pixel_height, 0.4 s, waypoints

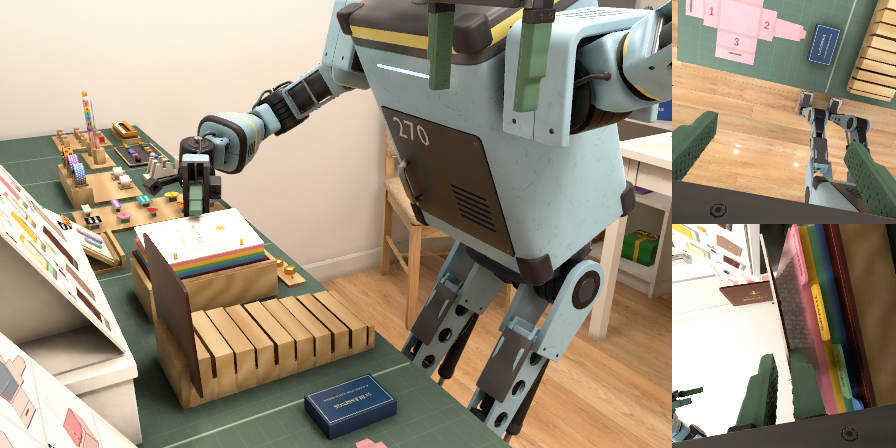R -241 391 1005, 17 20 -97, -10 98 18, 13. L 134 104 598, 0 100 0, -49 0 87, 110. Base. Camera 506, 0 38 93, 100 0 0

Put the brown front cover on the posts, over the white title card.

R190207120500500500500 L479085402 B500500500
